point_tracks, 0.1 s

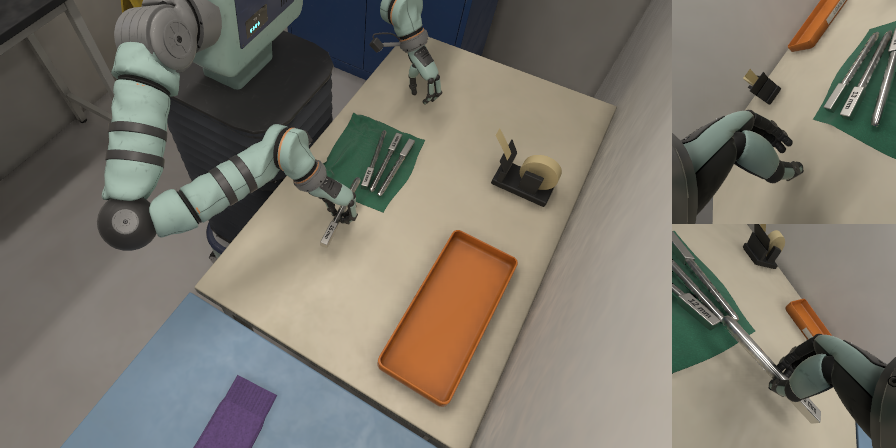R 7 -22 991, 1 53 85, 93 31 -20, 8, tips 13 30 104, 17 51 105, 3 51 106. L 202 -306 1145, 1 53 85, -71 -60 38, 24, tips 13 -21 105, 18 -57 105, 4 -58 105. Base. Camera 883, -1 -52 -85
0: (338.1, 176.7, 0.889)
1: (331.7, 210.1, 0.994)
2: (344.6, 214.3, 0.988)
3: (0.013, 0.030, 0.104)
4: (0.017, 0.051, 0.105)
5: (0.003, 0.051, 0.106)
10: (427.9, 52.2, 1.043)
11: (412.8, 89.4, 1.153)
12: (427.2, 98.7, 1.137)
13: (0.013, -0.021, 0.105)
14: (0.018, -0.057, 0.105)
15: (0.004, -0.058, 0.105)
base: (0.000, 0.000, 0.000)

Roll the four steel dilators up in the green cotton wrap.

0: (338.0, 176.4, 0.889)
1: (333.6, 210.6, 0.993)
2: (342.7, 213.5, 0.989)
3: (0.013, 0.045, 0.098)
4: (0.017, 0.040, 0.101)
5: (0.004, 0.044, 0.102)
10: (426.0, 56.9, 1.037)
11: (410.8, 93.9, 1.147)
12: (425.7, 103.1, 1.131)
